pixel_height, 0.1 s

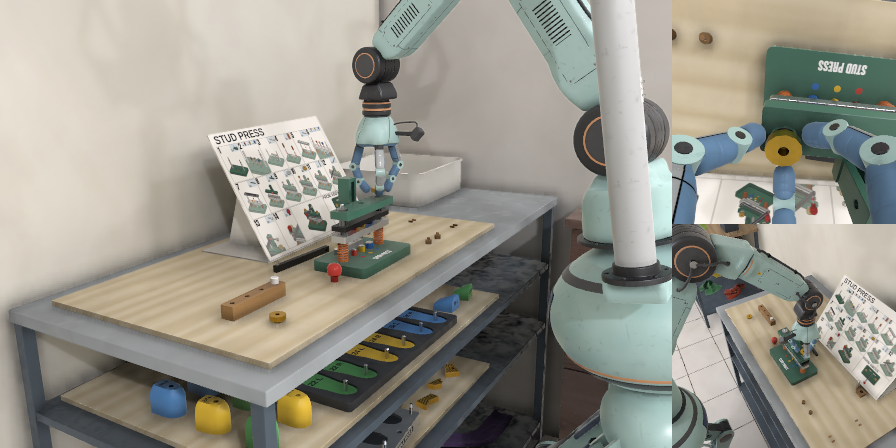R 80 286 1406, 0 100 1, -84 0 -54, 33, tips 0 -24 146, 21 12 146, -21 12 146. Base. Camera 441, -1 25 97, 100 3 0

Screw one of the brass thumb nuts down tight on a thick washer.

R377186155500448500499t500500500i499500500m501500500
